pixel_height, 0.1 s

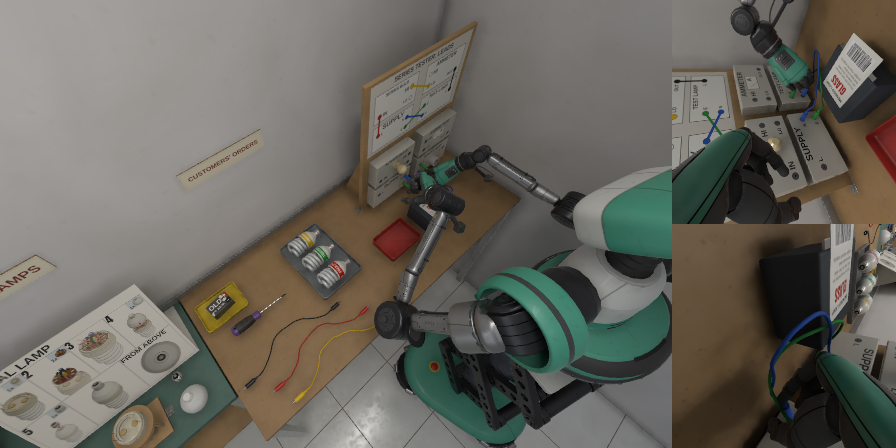R 349 1001 875, -29 69 66, -72 30 -63, 8, tips 15 30 124, 16 62 125, 7 43 75, -10 40 66, -21 39 60. L 194 817 638, -64 69 33, -53 -8 -85, 14, tips 15 -26 124, 15 -68 125, 7 -43 74, -10 -40 66, -21 -39 60. Base. Camera 1053, -3 84 55, 100 4 0

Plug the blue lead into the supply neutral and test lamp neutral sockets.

R430173055501500500501t500500500i499501500m500500499r500500500l501500499 L407194235500500500501t500500500m500500500r500500500l500499500 B500500500
